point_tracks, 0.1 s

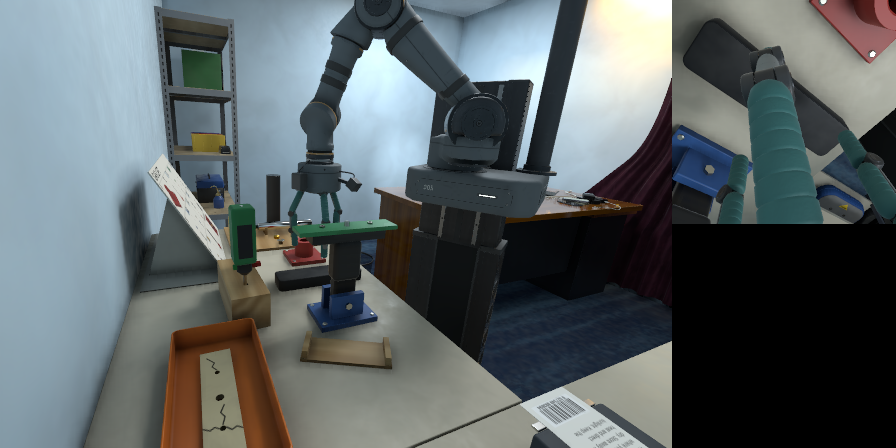R -44 52 795, -4 96 28, -28 -28 92, 104. Base. Camera 1169, 5 -96 -28
0: (318.0, 196.0, 0.762)
1: (323.3, 253.4, 0.738)
2: (311.5, 236.3, 0.852)
base: (0.000, 0.000, 0.000)

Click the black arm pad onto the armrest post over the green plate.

0: (318.0, 208.0, 0.770)
1: (325.1, 265.0, 0.749)
2: (308.9, 246.5, 0.859)
